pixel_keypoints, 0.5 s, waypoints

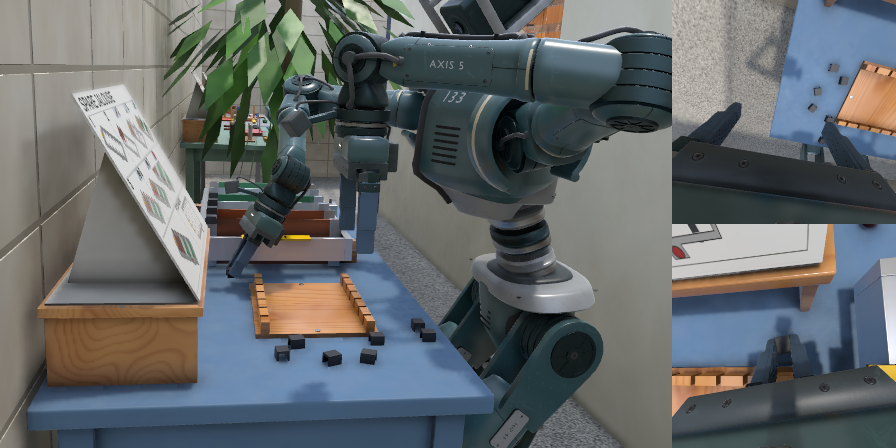R -194 85 1265, -52 86 3, -32 -22 92, 18. L 24 9 827, -5 98 21, -16 -22 96, 110. Base. Camera 417, 5 -97 -22

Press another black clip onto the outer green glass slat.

R427400516397481523396478510 L523366500 B500500500
